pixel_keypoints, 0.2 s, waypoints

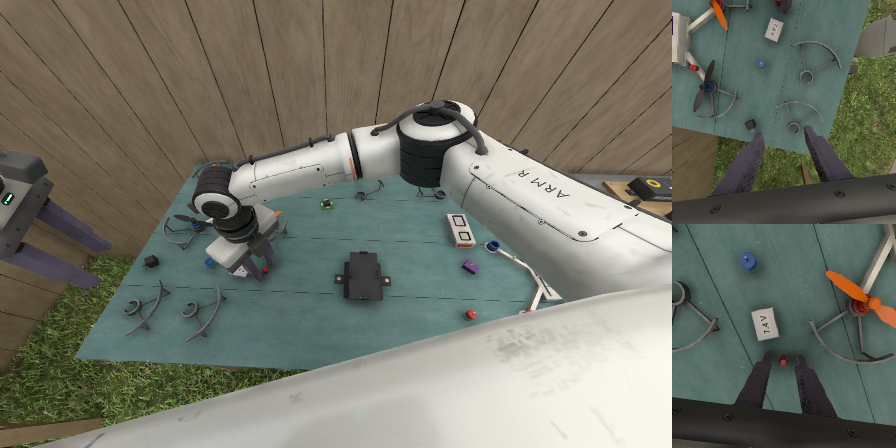R -171 108 539, 0 59 81, 54 -68 50, 34. L -418 66 387, 0 60 80, 32 76 -57, 60. Base. Camera 512, 0 -60 -80

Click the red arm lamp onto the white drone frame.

R413525499425570515431560483 L179494497253587499265528498 B500500500
